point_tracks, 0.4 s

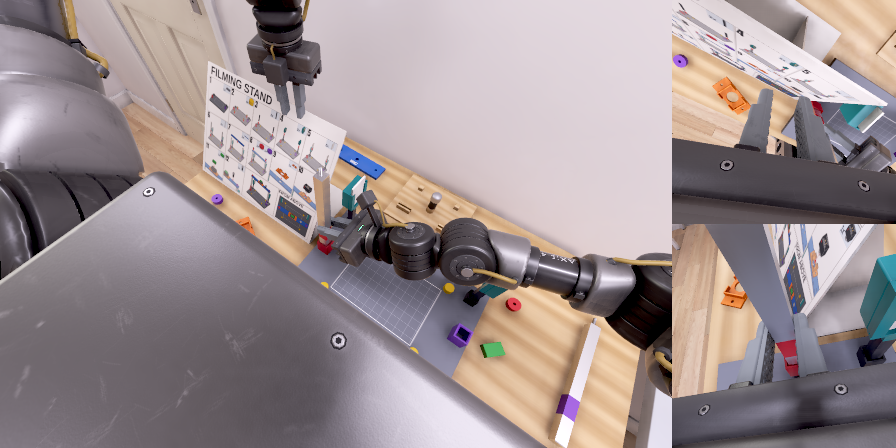R -18 4 603, -69 -19 70, 60 -68 41, 19. L -84 -225 548, 0 51 86, 94 29 -17, 22. Base. Camera 633, 0 -51 -86
0: (369.9, 237.6, 0.519)
1: (320.7, 231.4, 0.594)
2: (331.9, 218.9, 0.611)
10: (281.9, 42.6, 0.445)
11: (301.8, 110.2, 0.545)
12: (282.2, 105.5, 0.552)
base: (0.000, 0.000, 0.000)

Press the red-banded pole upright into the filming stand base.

0: (369.4, 240.2, 0.528)
1: (323.7, 230.7, 0.608)
2: (329.4, 224.4, 0.616)
